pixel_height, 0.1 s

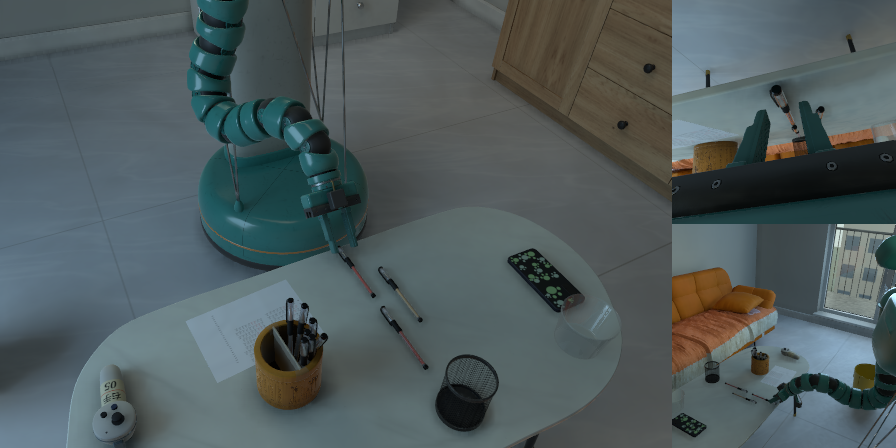R 56 807 811, 31 73 -60, 89 0 47, 34. Camera 837, 3 68 73, 100 -5 0

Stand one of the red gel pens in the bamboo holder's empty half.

R343248020500500500500
